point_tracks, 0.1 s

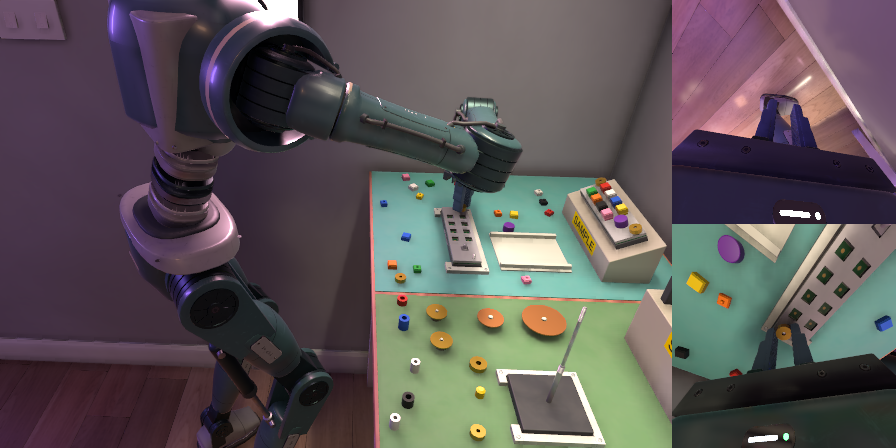R 276 -45 1142, -1 82 57, -71 40 -58, 20. L -434 229 1499, -3 83 55, 83 -29 47, 21. Base. Camera 1454, 1 -82 -57
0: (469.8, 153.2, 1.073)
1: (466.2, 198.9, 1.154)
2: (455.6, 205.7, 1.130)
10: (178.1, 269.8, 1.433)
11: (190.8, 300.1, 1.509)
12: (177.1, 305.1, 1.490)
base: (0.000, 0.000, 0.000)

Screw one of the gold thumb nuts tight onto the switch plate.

0: (470.0, 153.3, 1.073)
1: (465.5, 200.1, 1.150)
2: (456.7, 204.7, 1.134)
10: (178.3, 269.9, 1.433)
11: (191.0, 300.1, 1.509)
12: (177.3, 305.2, 1.490)
